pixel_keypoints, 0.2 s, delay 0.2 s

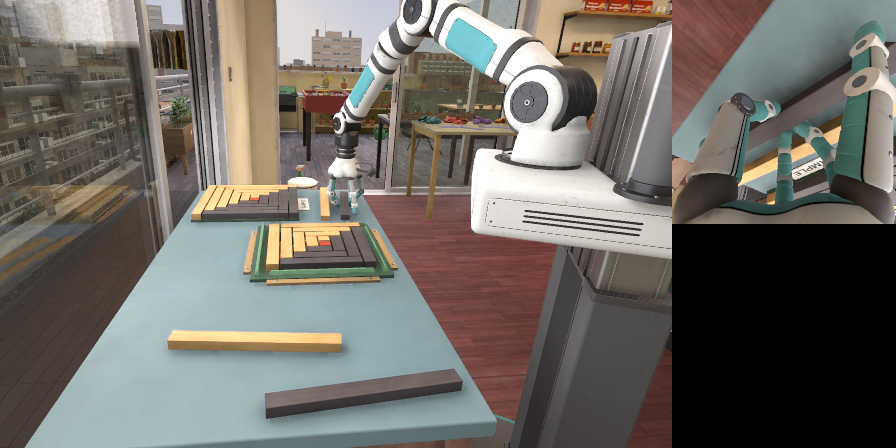R 25 -70 1317, -3 93 36, -100 -3 -1, 25, tips 0 -20 145, 102 -33 139, 11 17 145, -11 17 145, -103 -33 138. Base. Camera 424, 3 -93 -36

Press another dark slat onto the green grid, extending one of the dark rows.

R508397486512453486502452486t500514493i497501502m496489495r503490496l504501503 B500500500
